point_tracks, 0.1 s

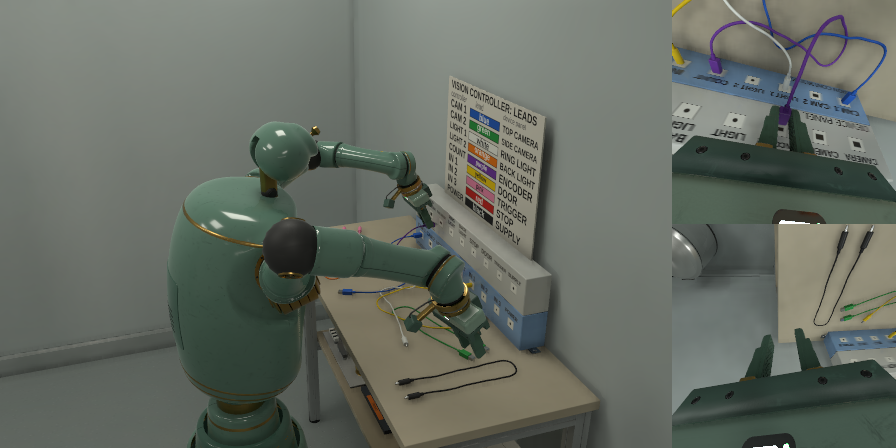R 263 235 1305, 39 73 56, -51 -33 79, 31. L 270 -4 1994, 43 77 47, -29 -37 88, 15. Base. Camera 1766, -3 -91 -40
0: (452.9, 303.6, 1.238)
1: (480.0, 351.3, 1.285)
2: (462.5, 338.7, 1.325)
10: (411.2, 189.2, 1.938)
11: (424.1, 219.3, 2.009)
12: (429.0, 223.7, 1.979)
base: (0.000, 0.000, 0.000)

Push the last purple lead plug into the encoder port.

0: (452.7, 303.5, 1.238)
1: (479.8, 351.1, 1.285)
2: (462.3, 338.6, 1.325)
10: (412.4, 189.7, 1.940)
11: (426.4, 220.6, 2.005)
12: (429.2, 223.2, 1.987)
